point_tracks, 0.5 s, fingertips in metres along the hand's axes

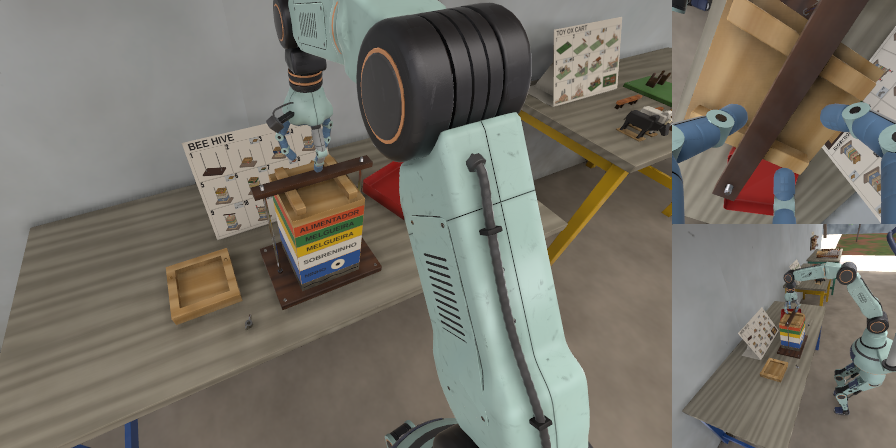R -53 -146 689, 0 67 74, -42 -67 61, 62, tips 0 -39 147, 34 20 147, -33 20 147. Base. Camera 1521, 0 -68 -74
0: (306.2, 99.9, 0.600)
1: (317.2, 164.8, 0.664)
2: (302.9, 143.9, 0.714)
3 thumb: (0.000, -0.039, 0.147)
4 index: (0.034, 0.020, 0.147)
5 middle: (-0.033, 0.020, 0.147)
base: (0.000, 0.000, 0.000)

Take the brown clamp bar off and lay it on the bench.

0: (309.0, 121.5, 0.633)
1: (319.2, 181.3, 0.697)
2: (305.4, 160.3, 0.747)
3 thumb: (0.000, -0.040, 0.147)
4 index: (0.034, 0.019, 0.147)
